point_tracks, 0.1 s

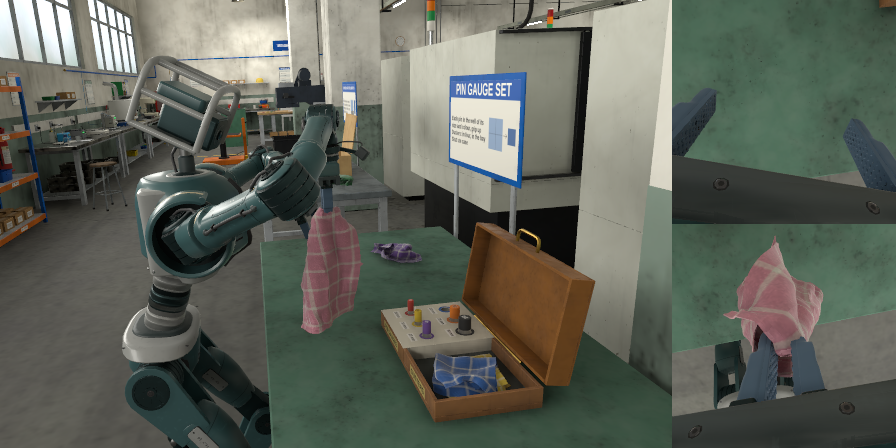R -19 -23 1176, 5 97 26, 17 25 -95, 13. L -56 36 1539, 38 91 19, -19 27 -94, 110. Base. Camera 634, -5 -96 -26
0: (323.6, 159.4, 1.145)
1: (325.4, 211.2, 1.192)
2: (327.7, 214.6, 1.160)
10: (299.9, 197.8, 1.516)
11: (310.7, 242.3, 1.477)
12: (320.5, 229.1, 1.600)
base: (0.000, 0.000, 0.000)

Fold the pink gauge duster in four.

0: (324.0, 159.6, 1.145)
1: (326.0, 211.7, 1.189)
2: (327.8, 214.4, 1.163)
10: (300.0, 197.9, 1.516)
11: (310.9, 242.4, 1.477)
12: (320.7, 229.1, 1.600)
base: (0.000, -0.032, 0.002)
